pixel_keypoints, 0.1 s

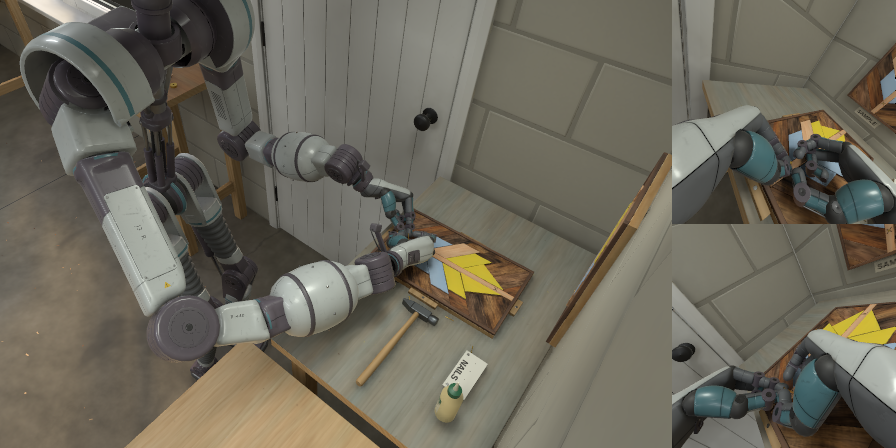R 198 29 1348, -3 -29 96, 100 1 4, 7, tips 24 37 133, 27 76 135, 9 54 93. L 191 20 1362, 27 96 -11, -87 20 -44, 0, tips 22 -51 153, 25 -65 155, 9 -54 88. Base. Camera 1897, 3 -69 -73

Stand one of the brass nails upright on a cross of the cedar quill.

R580539487567516489575517488t500502500i500500500m500500500 L556448500565510501571508500t500498499i500503499m500500500 B500500500
